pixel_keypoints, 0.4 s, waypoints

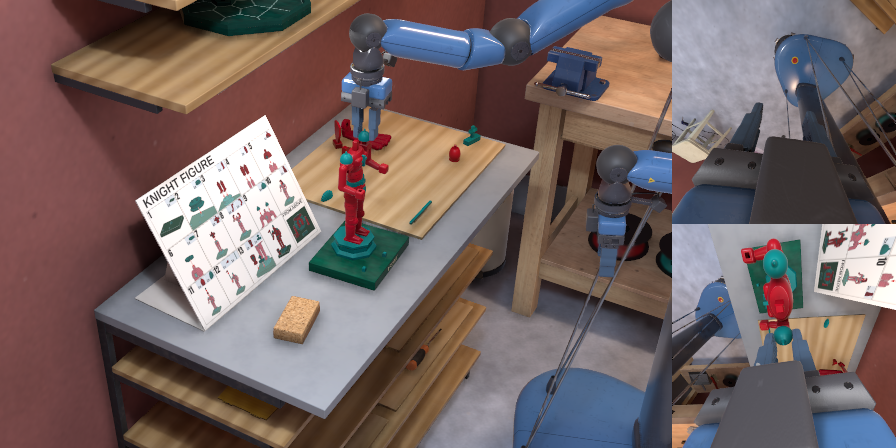R 63 -196 2065, 0 82 57, -92 -23 32, 25. L 542 74 1960, 6 83 56, 19 -56 81, 58. Base. Camera 2170, 1 -82 -57

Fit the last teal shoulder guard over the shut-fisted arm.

R530289502533367504524364500 B500500500
